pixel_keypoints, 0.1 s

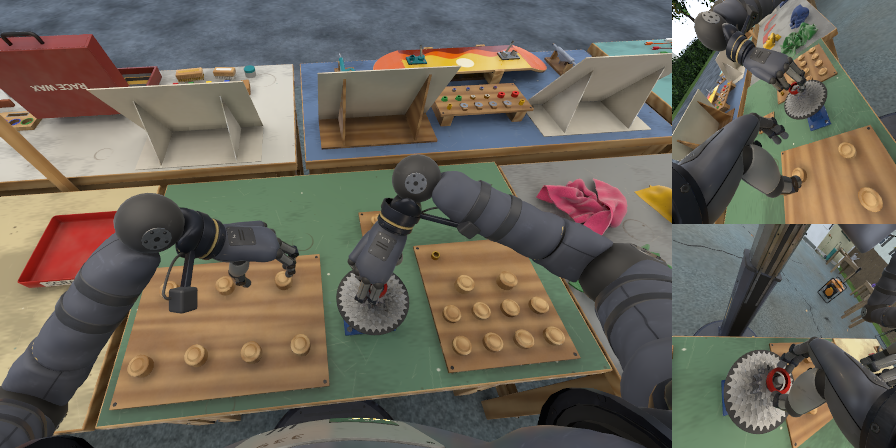R 79 116 578, 1 55 84, -57 69 -44, 35, tips 14 22 124, 24 72 125, 6 73 125, -10 43 56, -22 42 51. L -123 91 542, 0 57 82, -93 29 -21, 60, tips 15 -9 124, 24 -84 125, 6 -84 125, -10 -41 66, -21 -39 60. Base. Head -5 55. Camera 720, 0 -57 -82

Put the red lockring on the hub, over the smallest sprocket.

R548546500545577494534601505t501517496i499491499m500492498r500500500l500500500 L416522500408586499453563501t500500500i500500500m500500500l500500500 B500500500
